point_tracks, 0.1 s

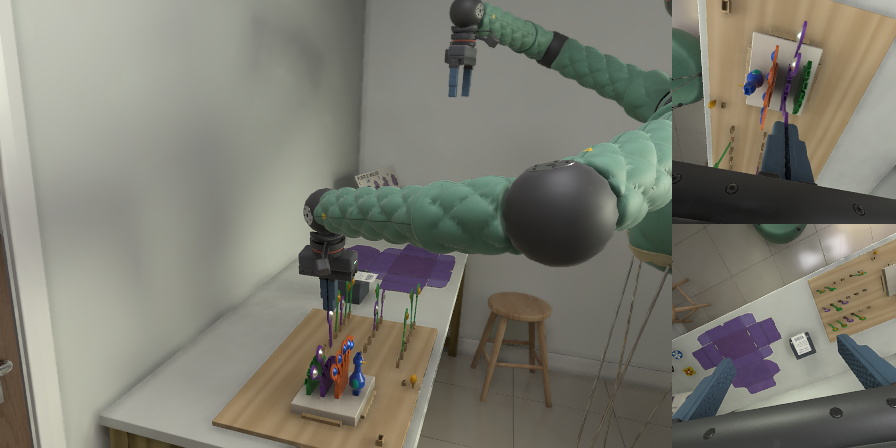R 341 -364 1453, -3 96 27, -49 22 -84, 110. L -13 166 1089, 2 92 40, -95 -11 30, 2. Camera 688, 3 -96 -26
0: (462.4, 45.6, 1.421)
1: (465.0, 91.2, 1.508)
2: (451.3, 91.5, 1.398)
10: (326.9, 251.1, 1.041)
11: (323.6, 302.1, 1.092)
12: (333.6, 303.7, 1.086)

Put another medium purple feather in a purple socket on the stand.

0: (462.3, 45.8, 1.422)
1: (464.9, 91.3, 1.508)
2: (451.2, 91.6, 1.399)
10: (323.6, 259.7, 1.031)
11: (320.8, 311.0, 1.081)
12: (330.0, 312.5, 1.075)
